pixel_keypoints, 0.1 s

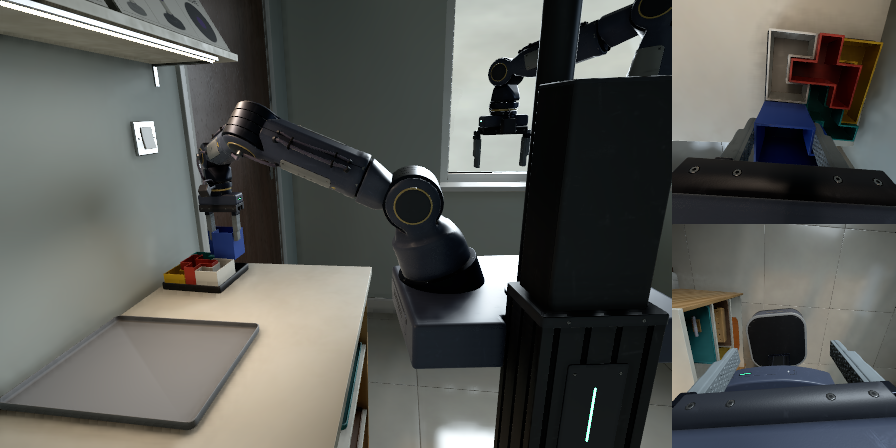R 436 -164 1033, 4 96 26, 100 -3 -2, 110. L -311 33 1087, 4 97 26, -98 -2 22, 62. Base. Camera 431, -3 -96 -27

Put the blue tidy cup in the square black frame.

R665337500637408500686405500 L384461503378524501400525504 B500500500
